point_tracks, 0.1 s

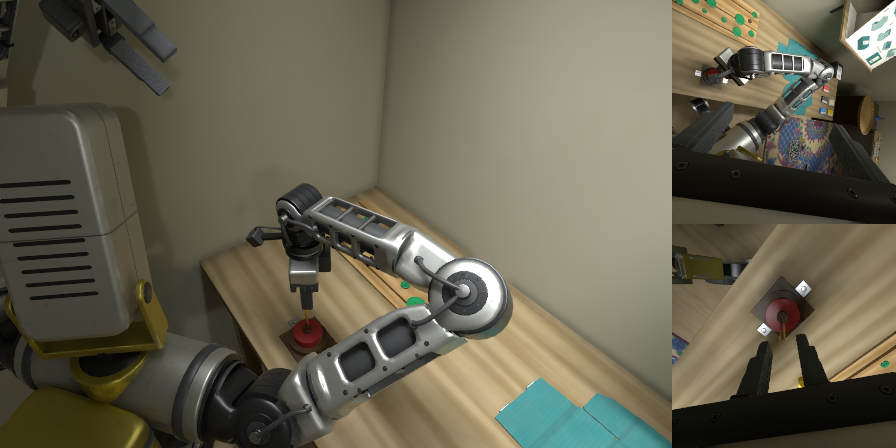R -53 134 786, 0 76 65, -3 -65 76, 29. L -204 -180 484, 68 66 30, 42 -1 -91, 110. Base. Camera 754, 0 -77 -64
0: (303.0, 247.9, 0.708)
1: (306.2, 304.7, 0.767)
2: (306.8, 284.4, 0.804)
10: (66.8, -21.0, 0.447)
11: (160.5, 44.0, 0.425)
12: (156.5, 84.2, 0.543)
base: (0.000, 0.000, 0.000)

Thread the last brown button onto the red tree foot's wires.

0: (322.6, 232.8, 0.700)
1: (324.4, 291.7, 0.758)
2: (323.3, 272.0, 0.795)
10: (67.5, -20.9, 0.447)
11: (161.3, 44.1, 0.425)
12: (157.1, 84.2, 0.543)
